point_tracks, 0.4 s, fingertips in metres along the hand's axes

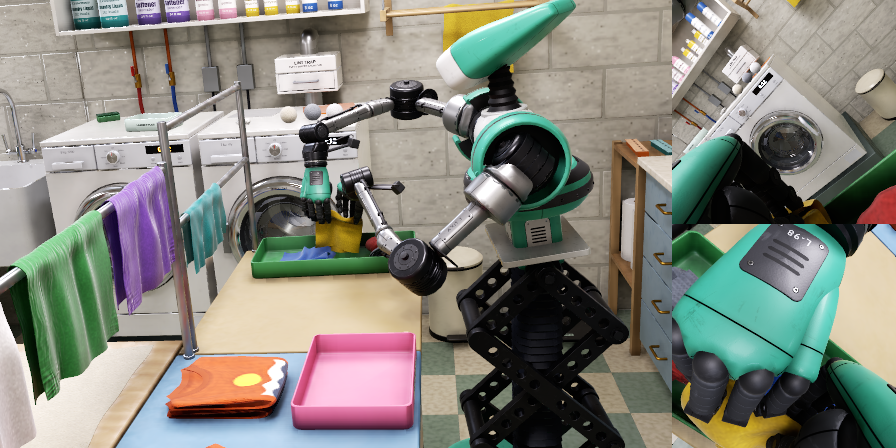R -25 -17 2039, 10 77 63, -3 64 -77, 0, tips 14 38 126, 21 53 126, 4 51 127, -12 47 122, -27 49 109. L 53 -22 2029, -8 76 65, -4 65 -76, 0, tips 16 -34 125, 23 -49 125, 4 -49 126, -12 -47 122, -28 -49 109. Base. Camera 675, -8 -95 -29
0: (320.0, 179.6, 1.964)
1: (325.6, 214.0, 2.047)
2: (325.2, 218.9, 2.032)
3 thumb: (0.014, 0.038, 0.126)
4 index: (0.021, 0.053, 0.126)
5 middle: (0.004, 0.051, 0.127)
6 ring: (-0.012, 0.047, 0.122)
7 little: (-0.027, 0.049, 0.109)
10: (360.0, 178.1, 1.952)
11: (355.3, 217.2, 2.022)
12: (355.5, 212.3, 2.037)
13 thumb: (0.016, -0.034, 0.125)
14 index: (0.023, -0.049, 0.125)
15 middle: (0.004, -0.049, 0.126)
16 ring: (-0.012, -0.047, 0.122)
17 little: (-0.028, -0.049, 0.109)
base: (0.000, 0.000, 0.000)

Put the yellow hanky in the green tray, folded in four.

0: (319.7, 188.7, 1.941)
1: (325.2, 222.8, 2.026)
2: (324.9, 227.8, 2.011)
3 thumb: (0.017, 0.065, 0.115)
4 index: (0.020, 0.039, 0.120)
5 middle: (0.005, 0.041, 0.122)
10: (359.6, 187.8, 1.930)
11: (355.2, 226.8, 2.001)
12: (355.3, 221.7, 2.016)
13 thumb: (0.017, -0.062, 0.115)
14 index: (0.020, -0.037, 0.121)
15 middle: (0.005, -0.040, 0.122)
16 ring: (-0.013, -0.047, 0.122)
